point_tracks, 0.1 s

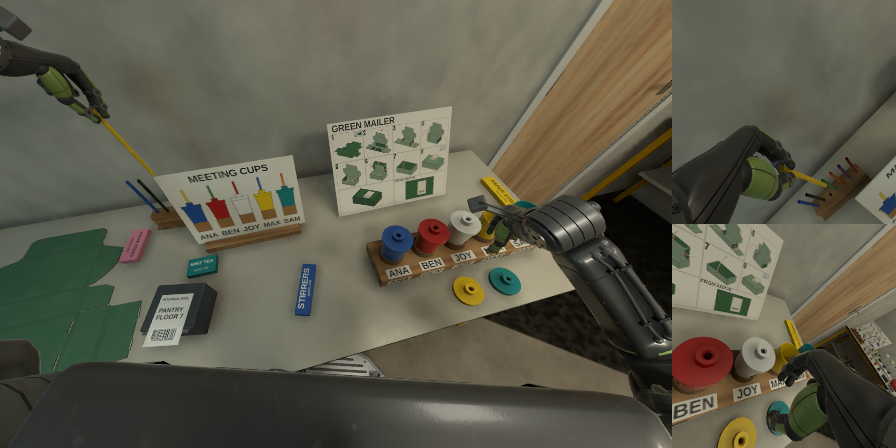R 369 39 527, 7 60 79, 51 -71 49, 42, tips 15 18 124, 24 75 125, 6 75 125, -10 40 66, -22 39 60. L -498 -228 465, 0 55 84, 4 84 -55, 0, tips 15 -38 124, 24 -53 125, 6 -53 126, -10 -41 61, -21 -40 55. Base. Head 3 54. Camera 629, 0 -59 -81
0: (522.3, 205.4, 0.431)
1: (489.8, 249.5, 0.511)
2: (494.1, 229.8, 0.542)
3: (0.015, 0.018, 0.124)
4: (0.024, 0.075, 0.125)
5: (0.006, 0.075, 0.125)
6: (-0.010, 0.040, 0.066)
7: (-0.022, 0.039, 0.060)
10: (29.1, 42.2, 0.364)
11: (92.3, 115.8, 0.459)
12: (97.6, 110.3, 0.470)
13: (0.015, -0.038, 0.124)
14: (0.024, -0.053, 0.125)
15: (0.006, -0.053, 0.126)
16: (-0.010, -0.041, 0.061)
17: (-0.021, -0.040, 0.055)
base: (0.000, 0.000, 0.000)
head: (0.051, 0.941)

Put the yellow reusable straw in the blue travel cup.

0: (516.4, 225.3, 0.447)
1: (484.6, 265.4, 0.526)
2: (493.0, 247.4, 0.554)
7: (-0.021, 0.039, 0.060)
10: (24.5, 17.1, 0.333)
11: (94.8, 100.8, 0.430)
12: (101.1, 95.1, 0.440)
13: (0.015, -0.043, 0.123)
14: (0.023, -0.051, 0.125)
15: (0.006, -0.050, 0.125)
16: (-0.010, -0.041, 0.060)
